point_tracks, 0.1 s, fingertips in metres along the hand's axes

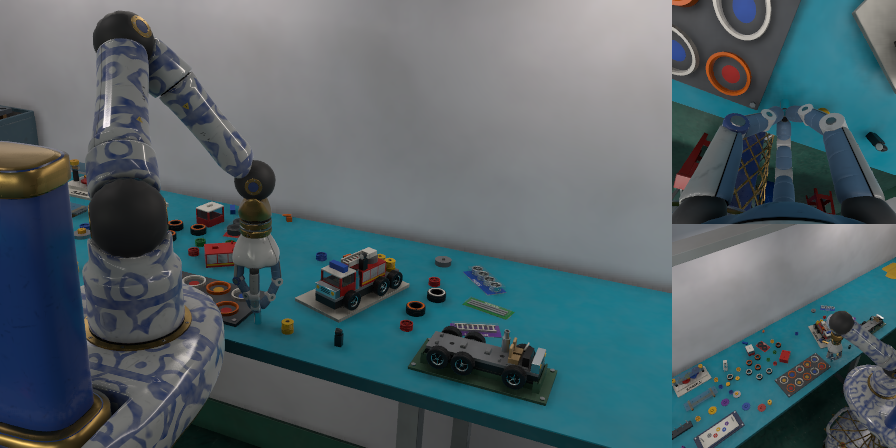R -153 153 1464, -3 92 38, 87 21 -45, 5, tips 0 -9 146, 9 6 146, -10 5 146. Base. Camera 757, 2 -92 -39
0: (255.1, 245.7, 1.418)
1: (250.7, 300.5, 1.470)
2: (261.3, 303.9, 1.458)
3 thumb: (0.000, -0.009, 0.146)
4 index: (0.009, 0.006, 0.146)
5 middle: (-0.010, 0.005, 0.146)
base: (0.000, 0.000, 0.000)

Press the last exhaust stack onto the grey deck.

0: (257.4, 234.2, 1.406)
1: (254.0, 290.2, 1.456)
2: (262.6, 292.9, 1.447)
3 thumb: (0.000, -0.004, 0.143)
4 index: (0.002, 0.002, 0.142)
5 middle: (-0.003, 0.001, 0.142)
